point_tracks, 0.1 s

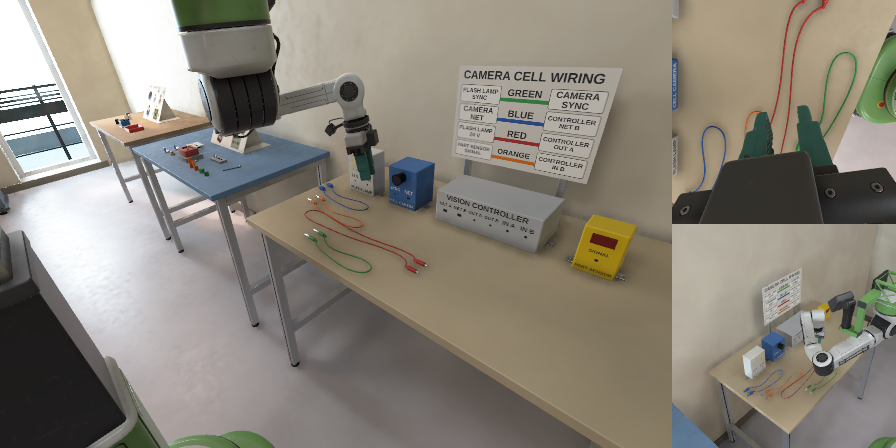R 87 -141 942, 24 86 44, -38 51 -77, 28. Base. Camera 595, -8 -86 -51
0: (357.1, 129.7, 0.888)
1: (369.0, 168.9, 0.960)
2: (363.8, 175.6, 0.923)
base: (0.000, 0.000, 0.000)

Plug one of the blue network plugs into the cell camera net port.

0: (350.8, 130.2, 0.912)
1: (361.7, 167.9, 0.988)
2: (359.2, 174.5, 0.949)
